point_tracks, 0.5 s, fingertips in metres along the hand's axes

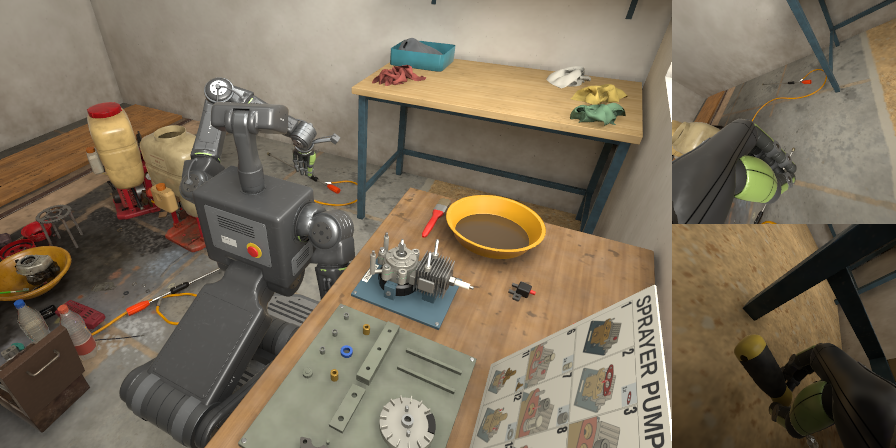R 246 633 1494, 29 84 46, 55 -54 64, 17, tips 16 32 123, 24 64 124, 6 63 126, -10 43 56, -22 42 51. L -94 -185 1545, 1 80 59, 9 59 -80, 0, tips 14 -41 124, 21 -51 126, 4 -49 125, -12 -51 122, -28 -53 109. Base. Camera 1476, -2 -80 -60
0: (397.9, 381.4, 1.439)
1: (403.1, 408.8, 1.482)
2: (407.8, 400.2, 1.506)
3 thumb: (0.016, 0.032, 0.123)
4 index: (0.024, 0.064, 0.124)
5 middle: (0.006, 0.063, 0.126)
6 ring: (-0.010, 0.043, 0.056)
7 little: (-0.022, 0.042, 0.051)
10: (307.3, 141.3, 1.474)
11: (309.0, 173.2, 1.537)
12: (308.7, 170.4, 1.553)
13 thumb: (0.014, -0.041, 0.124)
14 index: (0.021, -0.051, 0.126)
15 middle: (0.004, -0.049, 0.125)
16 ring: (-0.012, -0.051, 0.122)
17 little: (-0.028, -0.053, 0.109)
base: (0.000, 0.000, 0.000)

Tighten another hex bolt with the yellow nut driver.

0: (397.9, 381.5, 1.439)
1: (404.1, 407.2, 1.487)
2: (406.9, 402.0, 1.501)
3 thumb: (0.014, 0.055, 0.114)
4 index: (0.023, 0.060, 0.123)
5 middle: (0.005, 0.044, 0.116)
7 little: (-0.021, 0.042, 0.051)
10: (307.7, 141.1, 1.475)
11: (309.3, 173.0, 1.538)
12: (309.1, 170.3, 1.554)
13 thumb: (0.015, -0.044, 0.123)
14 index: (0.021, -0.049, 0.124)
base: (-0.006, 0.006, 0.005)
